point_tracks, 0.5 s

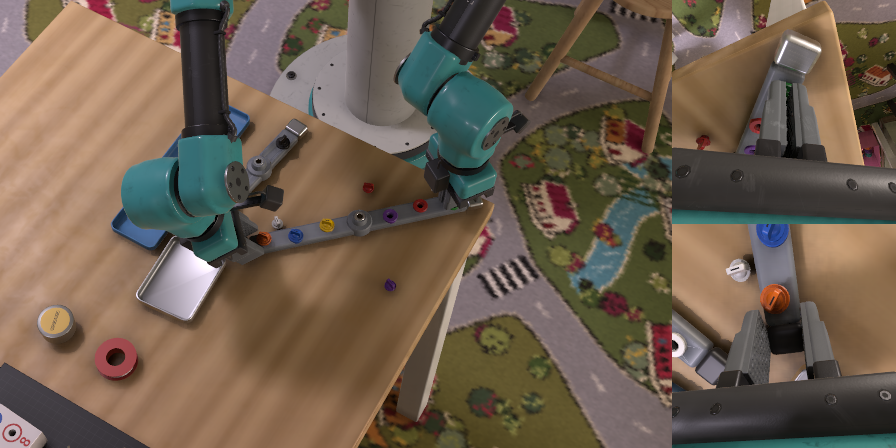R -125 25 1458, 47 33 82, 25 84 -48, 27. L 166 -41 1486, -2 50 87, 44 78 -44, 3. Camera 1301, 2 -50 -87
0: (193.9, 211.4, 1.360)
1: (240.5, 226.7, 1.469)
2: (247.8, 255.9, 1.447)
10: (464.2, 145.7, 1.382)
11: (457.6, 200.2, 1.481)
12: (449.5, 187.5, 1.491)

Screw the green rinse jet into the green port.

0: (193.9, 211.4, 1.359)
1: (242.5, 234.9, 1.463)
2: (245.6, 247.3, 1.453)
10: (464.4, 145.4, 1.383)
11: (450.0, 198.9, 1.482)
12: (457.1, 188.7, 1.491)
